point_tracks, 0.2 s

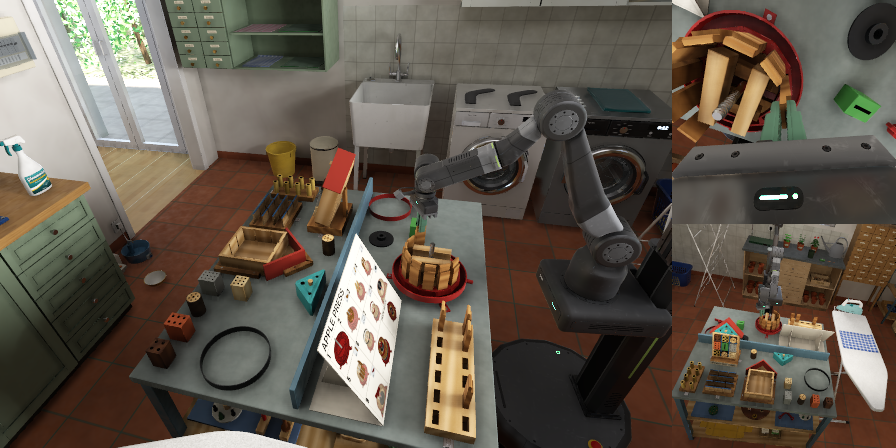R 288 13 1318, 4 81 59, -26 -56 79, 7. Base. Camera 979, -4 -81 -59
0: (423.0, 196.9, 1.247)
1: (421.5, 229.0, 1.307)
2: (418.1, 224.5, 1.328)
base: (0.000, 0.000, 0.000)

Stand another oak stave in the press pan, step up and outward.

0: (423.2, 197.7, 1.249)
1: (421.3, 229.2, 1.312)
2: (418.8, 225.8, 1.327)
